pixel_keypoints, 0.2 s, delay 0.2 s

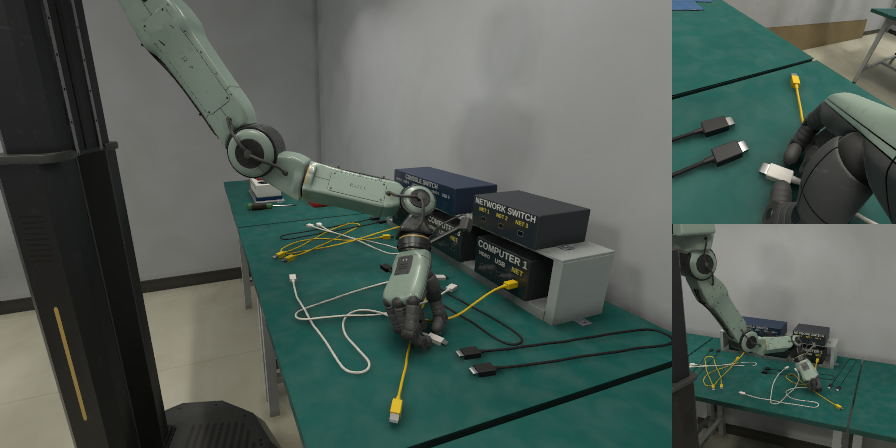R 175 210 688, 34 94 7, -63 28 -72, 12, tips 22 35 129, 24 78 131, 8 53 90, -13 48 79. Base. Camera 1211, -2 -95 -30

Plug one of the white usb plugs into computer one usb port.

R573584503598670500592681506t500503500i500497499m500500500r500500500 B500500500
